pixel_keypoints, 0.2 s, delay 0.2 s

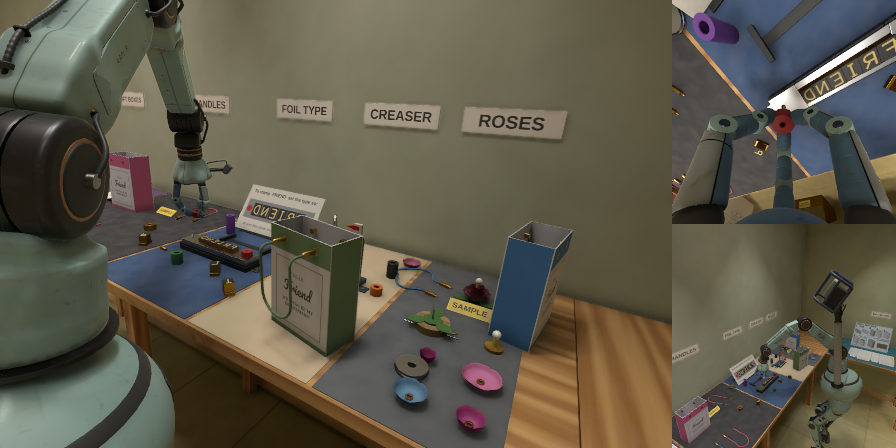R -383 -36 979, -7 90 43, -13 42 -90, 19, tips 0 -19 146, 14 9 145, -15 9 145. Base. Camera 396, 5 -95 -31

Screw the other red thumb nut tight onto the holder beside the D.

R349434527354495504350498516t500519490i478484485m522486486 B500500500
